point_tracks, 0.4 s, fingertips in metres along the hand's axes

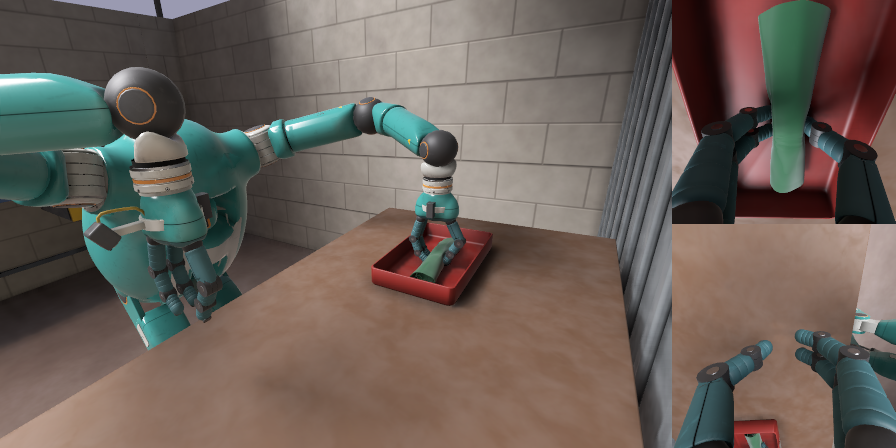R -179 100 427, 6 94 34, -80 -16 58, 24, tips 0 -22 146, 12 20 147, -12 20 147. L 220 71 756, 7 94 33, 81 14 -56, 27, tips 0 26 145, 12 -18 147, -12 -17 147. Base. Camera 358, -5 -94 -34
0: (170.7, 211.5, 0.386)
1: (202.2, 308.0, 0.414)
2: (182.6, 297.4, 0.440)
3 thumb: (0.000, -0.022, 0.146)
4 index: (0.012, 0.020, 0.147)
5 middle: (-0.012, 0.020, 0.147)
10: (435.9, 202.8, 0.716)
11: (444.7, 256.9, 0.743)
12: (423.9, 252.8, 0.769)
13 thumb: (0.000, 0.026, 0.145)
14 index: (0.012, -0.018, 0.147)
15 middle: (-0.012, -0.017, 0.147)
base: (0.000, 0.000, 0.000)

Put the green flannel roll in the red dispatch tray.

0: (170.8, 211.8, 0.386)
1: (202.6, 308.3, 0.414)
2: (182.6, 297.5, 0.440)
4 index: (0.012, 0.021, 0.147)
10: (436.1, 201.2, 0.715)
11: (450.0, 256.5, 0.735)
12: (419.4, 250.5, 0.774)
13 thumb: (0.000, 0.033, 0.146)
14 index: (0.012, -0.032, 0.147)
15 middle: (-0.012, -0.032, 0.147)
